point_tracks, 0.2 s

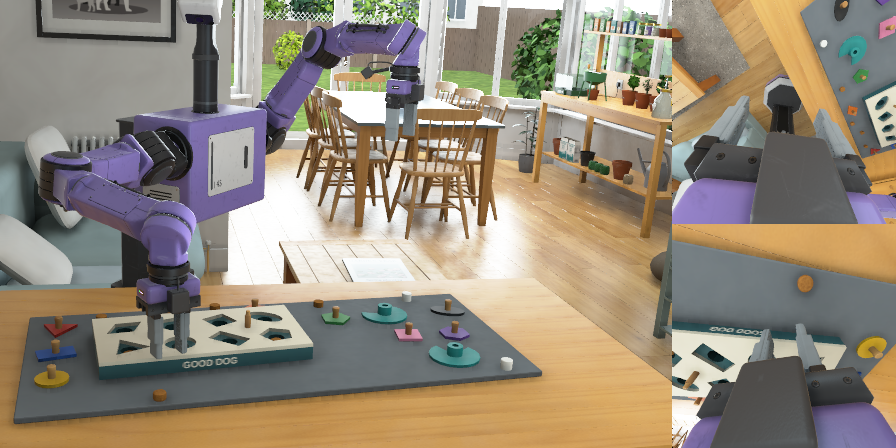R -284 208 1397, -6 96 28, -80 12 -58, 34. L 149 -211 1909, -5 96 26, -45 21 -87, 94. Base. Camera 658, 5 -96 -26
0: (167.7, 279.4, 1.364)
1: (182.3, 342.7, 1.413)
2: (152.7, 349.3, 1.382)
10: (403.0, 79.5, 1.878)
11: (389.8, 134.7, 1.860)
12: (408.5, 129.0, 1.958)
base: (0.000, 0.000, 0.000)

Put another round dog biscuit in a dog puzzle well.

0: (160.8, 290.6, 1.321)
1: (176.7, 356.6, 1.366)
2: (145.1, 362.8, 1.337)
10: (403.3, 79.6, 1.878)
11: (389.9, 134.8, 1.860)
12: (408.7, 129.1, 1.959)
